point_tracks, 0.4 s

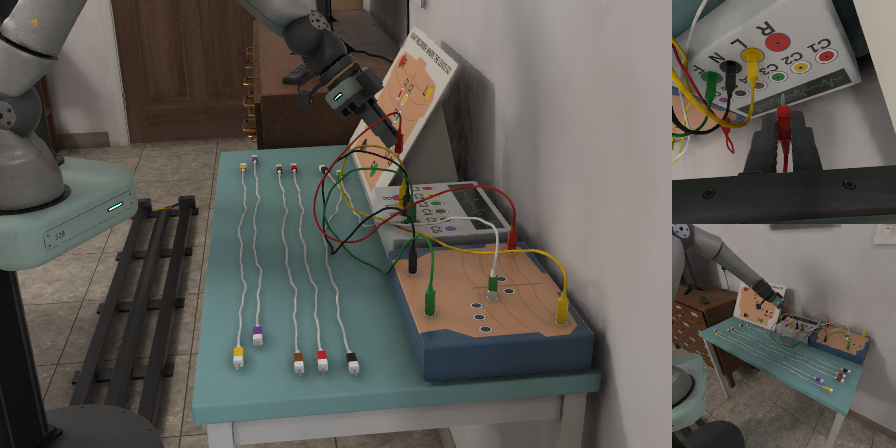R 92 -144 1351, 63 77 7, 38 -39 84, 11. Base. Camera 567, -3 -92 -39
0: (344.9, 80.6, 1.343)
1: (387.1, 139.6, 1.339)
2: (393.1, 134.1, 1.364)
base: (0.000, 0.000, 0.000)

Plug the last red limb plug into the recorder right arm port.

0: (345.5, 114.4, 1.366)
1: (389.8, 170.1, 1.363)
2: (393.4, 166.4, 1.381)
